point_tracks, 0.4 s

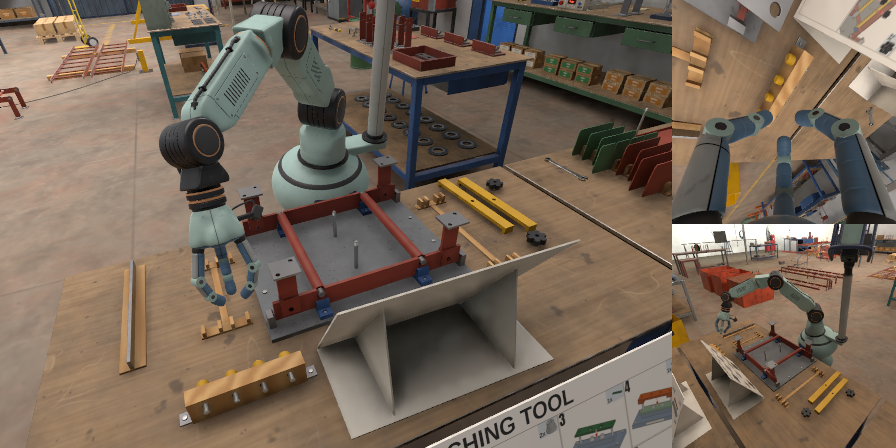R -177 115 674, 19 96 23, 33 16 -93, 31, tips 0 -24 147, 20 12 146, -20 12 147. Base. Camera 676, -4 -81 -58
0: (212.7, 223.2, 0.646)
1: (229.5, 286.0, 0.697)
2: (232.1, 295.4, 0.650)
3: (0.000, -0.024, 0.147)
4: (0.020, 0.012, 0.146)
5: (-0.020, 0.012, 0.147)
base: (0.000, 0.000, 0.000)

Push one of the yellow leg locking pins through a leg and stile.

0: (197.9, 249.3, 0.663)
1: (215.5, 310.6, 0.709)
2: (216.5, 320.4, 0.661)
3: (0.000, -0.023, 0.147)
4: (0.020, 0.012, 0.147)
5: (-0.021, 0.011, 0.147)
